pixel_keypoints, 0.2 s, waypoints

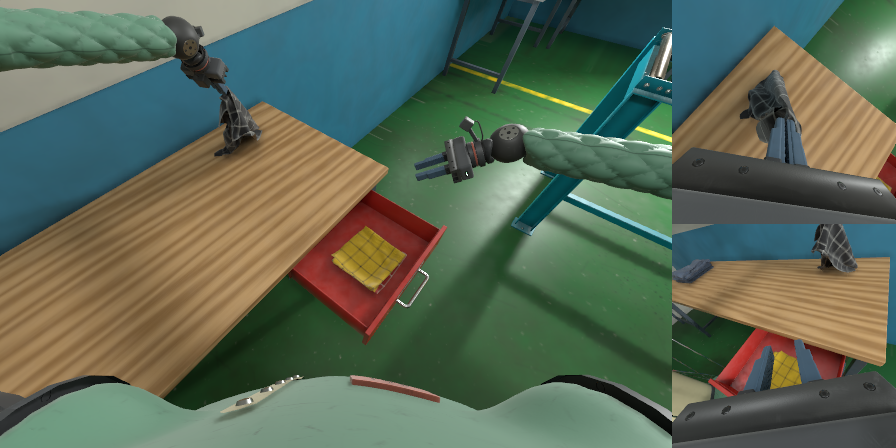R 224 -141 756, -87 22 45, 9 -82 57, 30. L -356 -420 886, 10 11 99, 98 19 -12, 2. Base. Head 0 54. Camera 1585, 0 -57 -82

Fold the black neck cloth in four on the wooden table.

R631397500583432497582409503 L360236441386281449383279448 B500500500 E500500
